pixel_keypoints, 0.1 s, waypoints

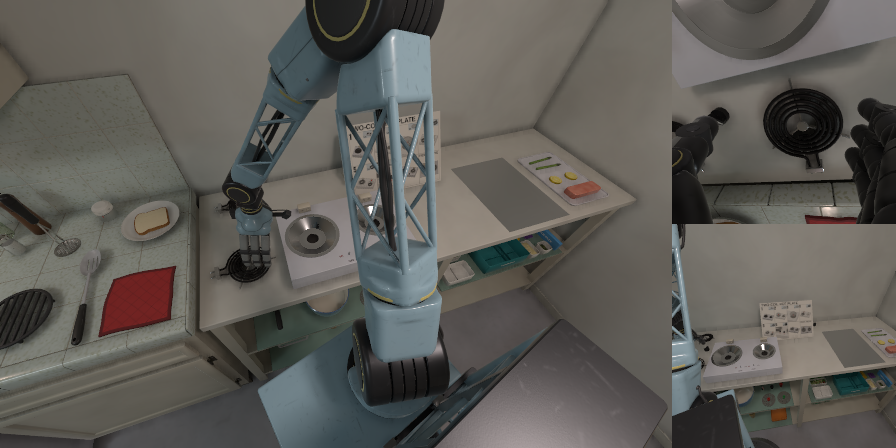R -241 45 890, -8 52 85, 1 85 -53, 143, tips 0 -83 176, 30 84 178, 0 84 178, -30 84 178. Camera 841, 0 -65 -76

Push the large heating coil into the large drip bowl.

R399507534405512528412573511t500490499i500506500m500506499r500507500
